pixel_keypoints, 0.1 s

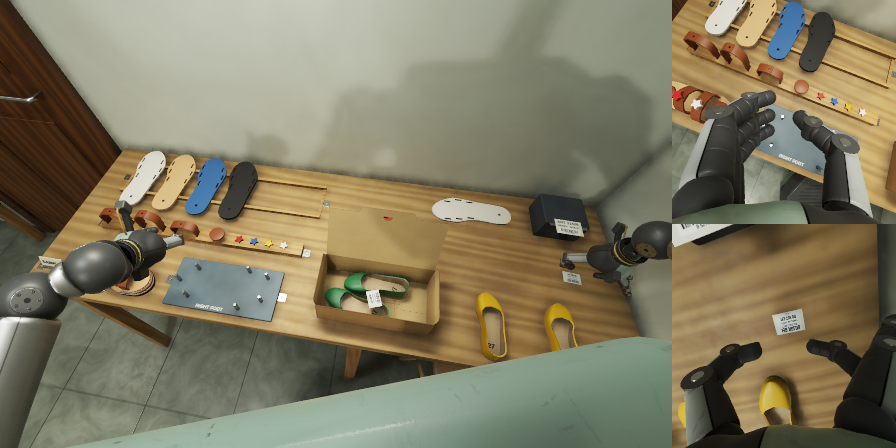R 649 126 844, 6 40 91, 92 33 -20, 47, tips 0 -33 129, 23 103 129, 0 32 131, -23 103 129. L -385 36 712, -10 -13 99, 99 -13 8, 20, tips 0 20 145, 23 -18 147, 0 -18 147, -23 -18 147. Base. Head -10 56. Camera 1630, 0 -56 -83

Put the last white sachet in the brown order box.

R780548508732563507763578504t500500500i500500500m500500500r500500500 L300540500338521501317524500t500500499i500500500m500500500r500500500 B500500500
